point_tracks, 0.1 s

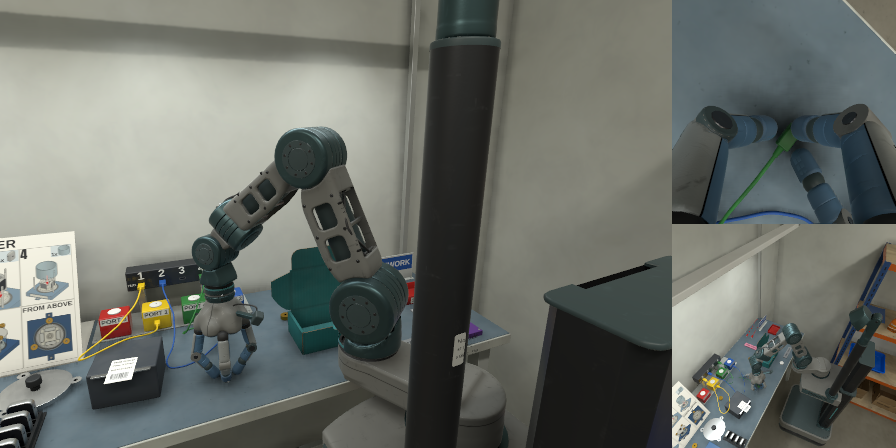R -234 307 834, 2 98 20, -96 7 -27, 25, tips 0 -22 158, 22 0 156, 0 22 158, -127 0 135. Base. Camera 543, 0 -96 -27
0: (220.7, 314.5, 0.810)
1: (235.8, 365.3, 0.840)
2: (214.0, 369.0, 0.828)
3: (0.000, -0.022, 0.158)
4: (0.022, 0.000, 0.156)
5: (0.000, 0.022, 0.158)
6: (-0.127, 0.000, 0.135)
base: (0.000, 0.000, 0.000)

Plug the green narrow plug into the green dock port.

0: (220.7, 315.2, 0.810)
1: (234.8, 366.1, 0.840)
2: (215.2, 369.4, 0.828)
3: (0.000, -0.019, 0.158)
4: (0.024, 0.000, 0.158)
5: (0.000, 0.020, 0.158)
